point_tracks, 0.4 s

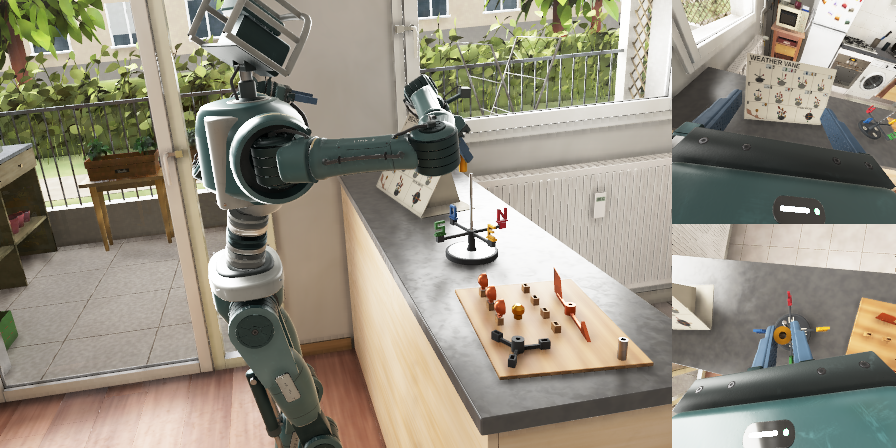R 311 -166 1406, 58 63 52, 48 25 -84, 20. L -82 -413 1902, 97 14 22, 16 32 -93, 110. Base. Camera 612, -9 -94 -33
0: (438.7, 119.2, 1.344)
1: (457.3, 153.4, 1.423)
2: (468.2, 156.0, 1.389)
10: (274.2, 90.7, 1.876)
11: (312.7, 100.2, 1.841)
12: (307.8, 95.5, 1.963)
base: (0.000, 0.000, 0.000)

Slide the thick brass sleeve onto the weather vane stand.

0: (445.8, 119.4, 1.355)
1: (466.6, 154.0, 1.426)
2: (472.0, 155.2, 1.409)
